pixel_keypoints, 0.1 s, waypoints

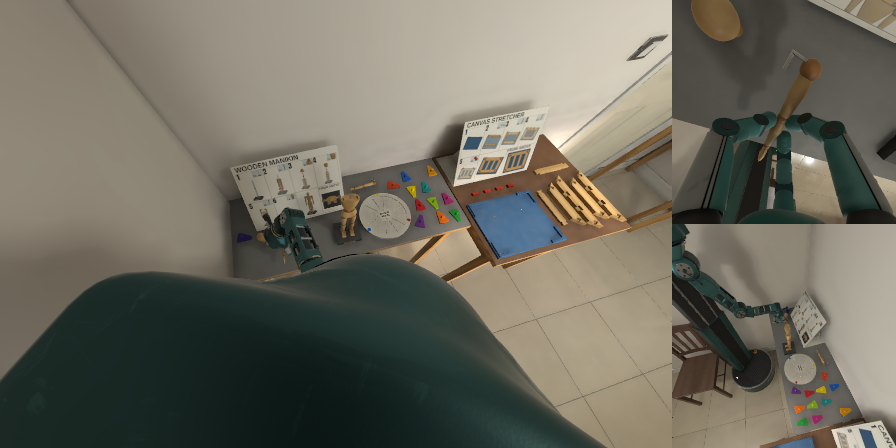R -210 92 918, 0 44 90, 99 -9 5, 13, tips 0 -19 152, 9 5 151, -13 7 150. Base. Head 23 64. Camera 1704, 0 -45 -90

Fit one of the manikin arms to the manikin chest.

R441515499446533499450531499t500510496i496494496m502496498 B499500499
